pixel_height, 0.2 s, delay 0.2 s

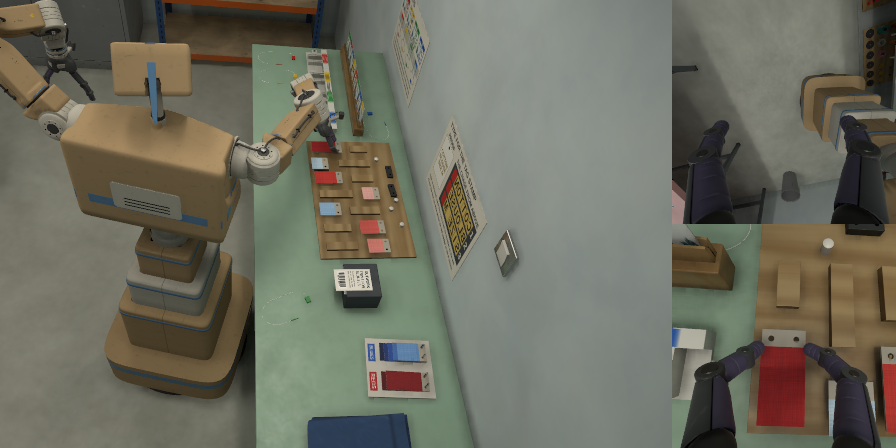R 220 1495 1525, 50 87 6, 12 0 -99, 45, tips 0 -31 146, 0 31 147. L -675 1294 1429, 0 100 0, 99 0 -16, 126, tips 0 75 146, 0 -74 147. Base. Camera 1528, 12 79 60, 99 -15 0

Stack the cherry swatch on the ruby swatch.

R334144033500500500489t500505500i500495500 L068091234500500500500 B500500500
